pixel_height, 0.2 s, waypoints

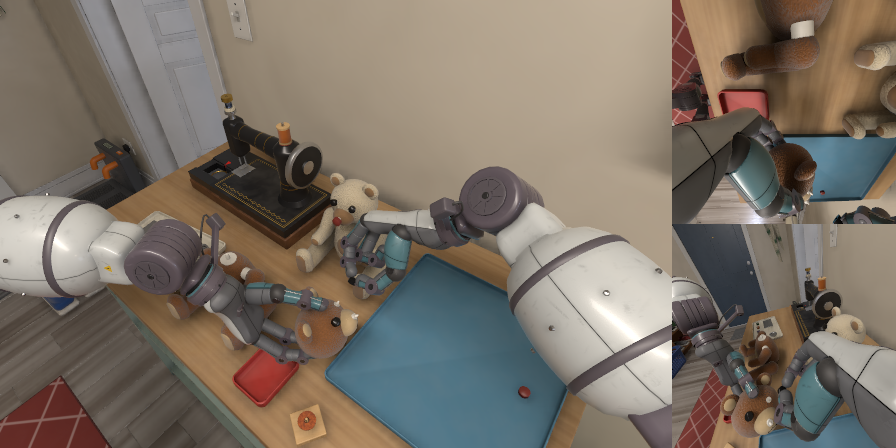R 0 502 396, -55 75 -38, -48 8 87, 0, tips 24 44 133, 27 71 136, 9 56 79. L -73 557 353, 97 19 -12, 20 -97 12, 77, tips 24 -11 153, 31 -109 154, 5 -108 155. Base. Camera 678, -4 69 73, 100 6 0

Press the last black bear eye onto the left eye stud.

R345293159499497503501t500505498i500495497m500500500 L311324120500500500485t503447487i499536495m501519497
